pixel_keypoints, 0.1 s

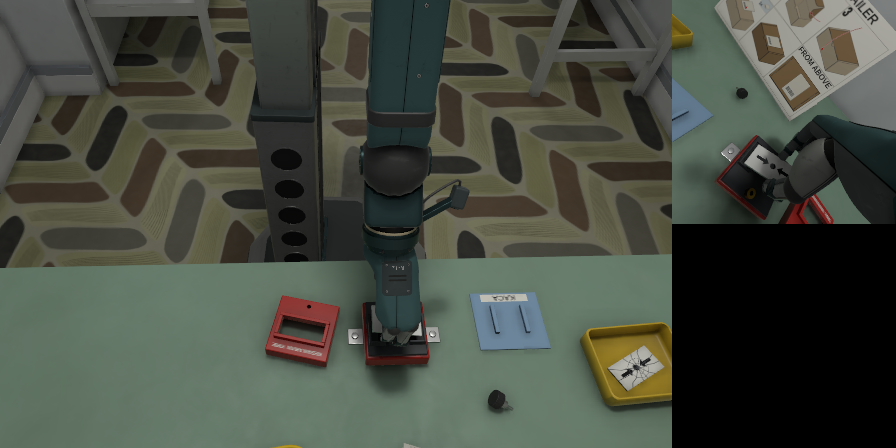R 75 129 700, -3 47 88, 3 88 -47, 20, tips 16 20 125, 15 67 126, 7 44 66. Base. Camera 701, 1 -60 -80

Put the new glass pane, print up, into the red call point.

R568595506554631499555658509t501506499i501493498m500500500 B500500500
